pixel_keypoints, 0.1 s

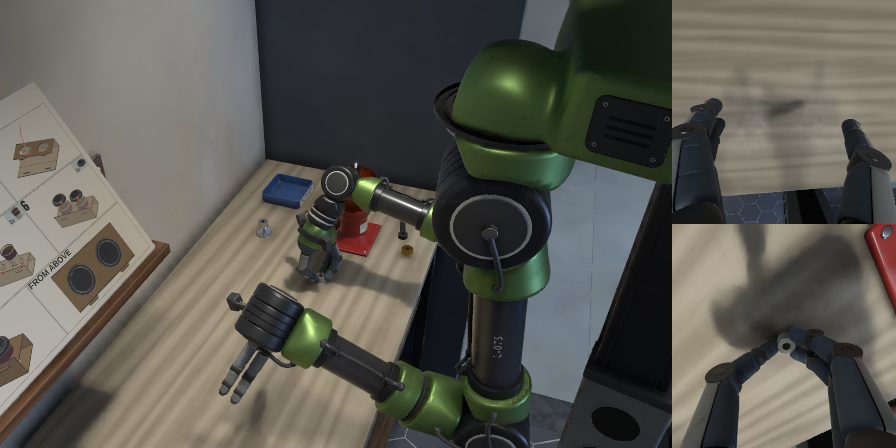R -37 115 1441, 4 78 62, 82 -38 43, 10, tips 0 -14 145, 12 13 146, -12 13 146. L -135 230 1070, -34 63 70, 46 -54 71, 126, tips 0 75 145, 12 -74 147, -12 -74 147. Base. Camera 976, 1 -80 -60

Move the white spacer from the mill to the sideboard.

R480513500476579499489569501t500498500i500503500m500503500 L439646500 B500500500
